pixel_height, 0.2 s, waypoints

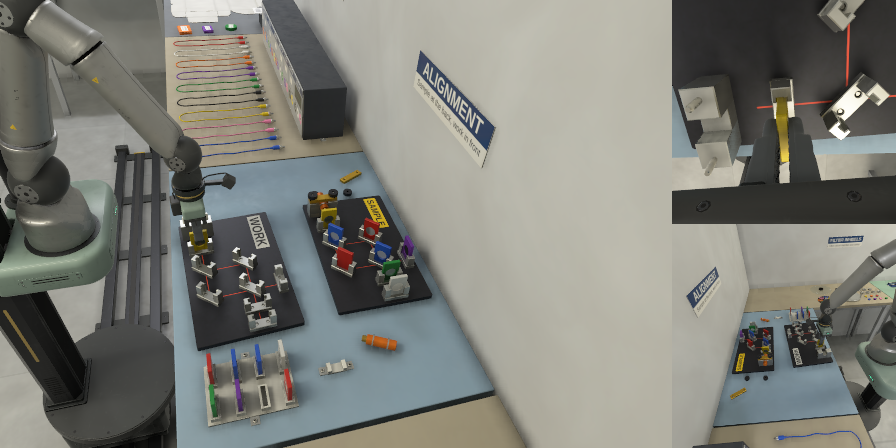R -275 791 813, 1 100 0, 33 0 -95, 7. Base. Camera 869, 4 67 74, 100 -7 0

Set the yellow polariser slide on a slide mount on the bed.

R197233076500500500493 B500500500
